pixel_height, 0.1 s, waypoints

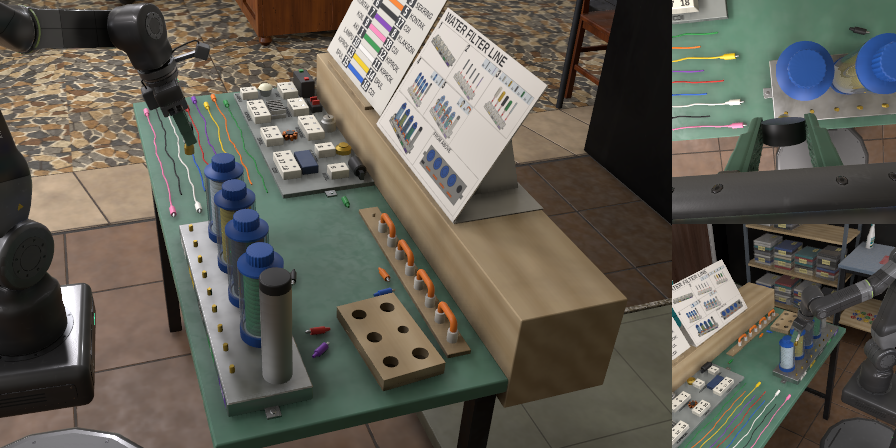R -265 703 1343, 29 95 9, 30 0 -95, 38. Base. Camera 957, 1 56 83, 100 -2 0

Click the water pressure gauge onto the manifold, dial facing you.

R182150216500501502490 B500500500
